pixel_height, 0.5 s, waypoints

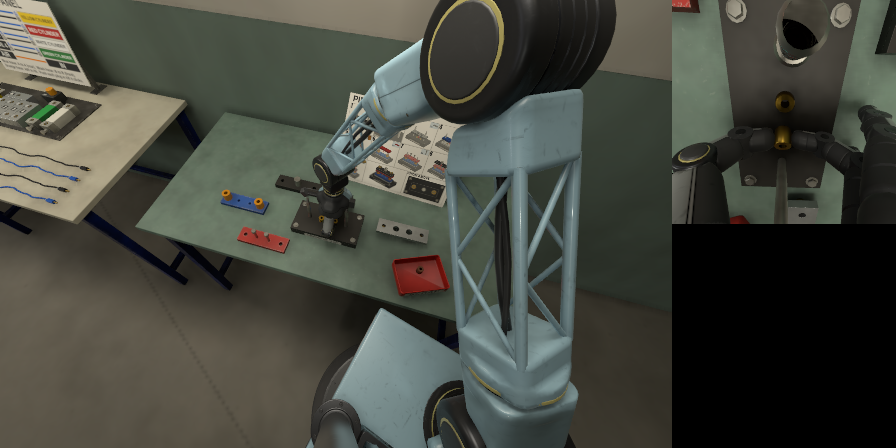R -7 787 475, -1 100 0, 30 0 95, 17, tips 0 -22 157, 30 99 175, 0 18 159, -30 95 176. Camera 821, 0 86 51, 100 0 0

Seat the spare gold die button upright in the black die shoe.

R334213084500500500513t500493500i500512493m500508500r500512494
